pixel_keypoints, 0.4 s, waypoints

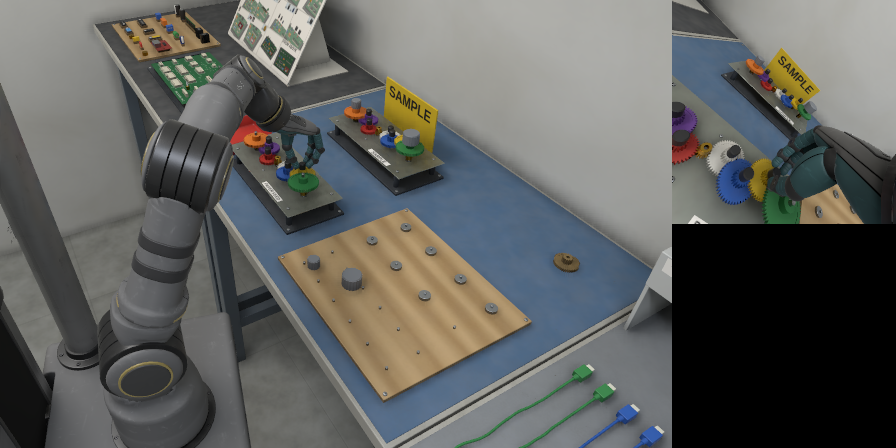R -64 -117 1054, -1 77 64, 92 -25 31, 11, tips 12 28 105, 20 51 106, 5 51 106. Base. Camera 669, 1 -77 -64

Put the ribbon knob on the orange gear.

R463314490456404490475397492t501495500i500504500m500504500 B500500500
